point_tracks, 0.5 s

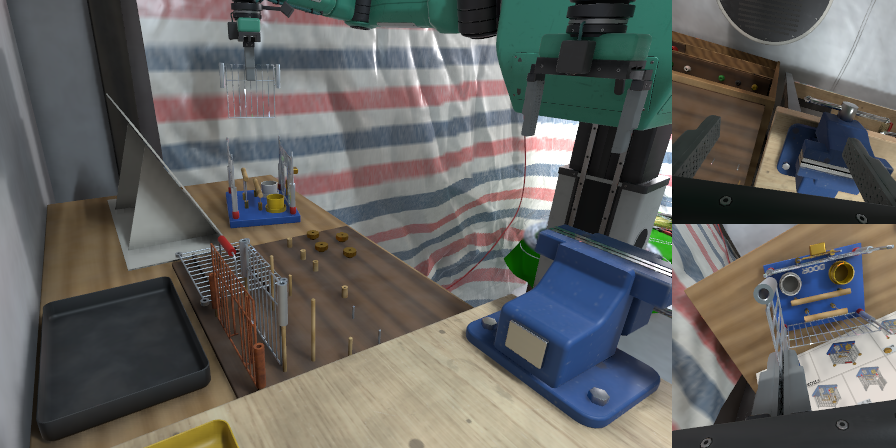R -203 -353 1021, -2 92 39, 24 38 -89, 2. L 310 -118 567, -2 92 39, 59 32 -74, 110. Base. Camera 387, 2 -92 -39
0: (246.6, 18.3, 0.975)
1: (249.2, 74.0, 1.031)
2: (249.7, 74.6, 1.011)
10: (593.5, 33.8, 0.521)
11: (624.4, 142.3, 0.519)
12: (525.4, 125.6, 0.615)
base: (0.000, 0.000, 0.000)

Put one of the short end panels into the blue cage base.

0: (247.0, 33.9, 1.001)
1: (249.6, 87.4, 1.056)
2: (250.3, 88.2, 1.038)
10: (593.6, 33.9, 0.520)
11: (624.4, 142.6, 0.519)
12: (525.3, 125.8, 0.615)
